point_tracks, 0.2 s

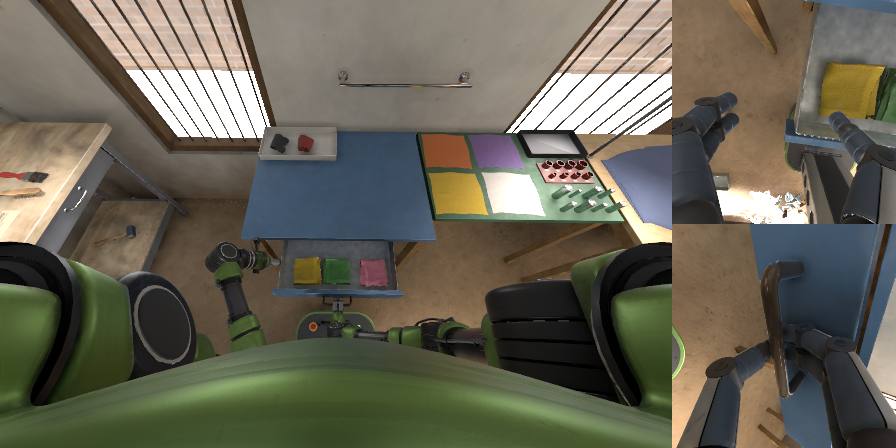R 8 340 985, 1 -47 88, 1 -88 -47, 0, tips 0 -4 142, 12 0 142, -12 0 142. L -280 158 886, -6 26 96, 100 0 7, 93, tips 0 56 146, 12 -54 146, -12 -54 147. Base. Head 0 63. Camera 1705, 0 -45 -89
0: (336.8, 323.9, 0.880)
1: (336.9, 301.9, 0.990)
2: (336.9, 298.6, 0.981)
3: (0.000, -0.004, 0.142)
4: (0.012, 0.000, 0.142)
5: (-0.012, 0.000, 0.142)
10: (255.6, 260.0, 0.770)
11: (278.6, 262.8, 0.890)
12: (249.5, 263.2, 0.883)
13: (0.000, 0.056, 0.146)
14: (0.012, -0.054, 0.146)
15: (-0.012, -0.054, 0.147)
base: (0.000, 0.000, 0.000)
head: (0.001, 1.101)

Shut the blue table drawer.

0: (336.8, 318.6, 0.887)
1: (336.8, 297.3, 0.997)
2: (336.9, 294.0, 0.988)
3: (0.000, 0.018, 0.128)
4: (0.012, -0.013, 0.135)
5: (-0.012, -0.012, 0.135)
10: (255.7, 260.0, 0.771)
11: (278.6, 262.8, 0.890)
12: (249.5, 263.2, 0.883)
13: (0.000, 0.057, 0.146)
14: (0.012, -0.054, 0.147)
head: (0.003, 1.100)
